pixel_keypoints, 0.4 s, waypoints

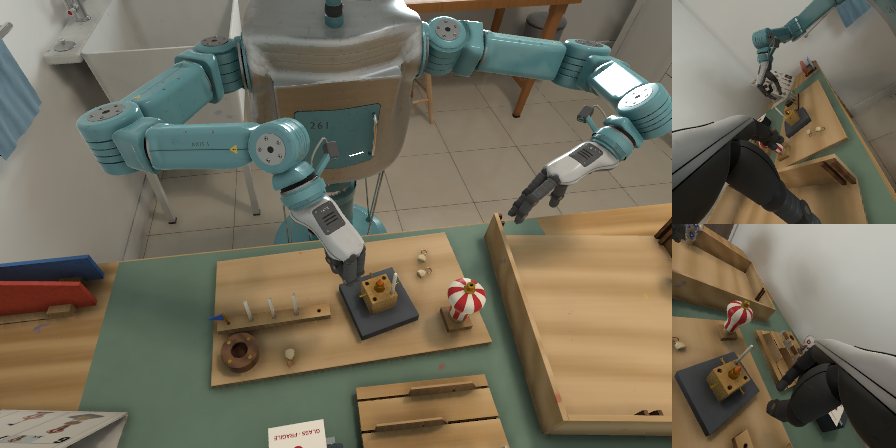R 11 77 624, 5 69 72, 62 54 -56, 7, tips 15 31 124, 15 63 126, 7 44 73. L 367 -31 726, -22 72 65, 85 -19 50, 96, tips 15 12 123, 21 -106 124, 4 -106 125. Base. Camera 668, -1 -65 -76

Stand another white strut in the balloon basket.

R445519525448584523463598526t500500500i500500500m500500502 L738391500716466500678482501 B500500500
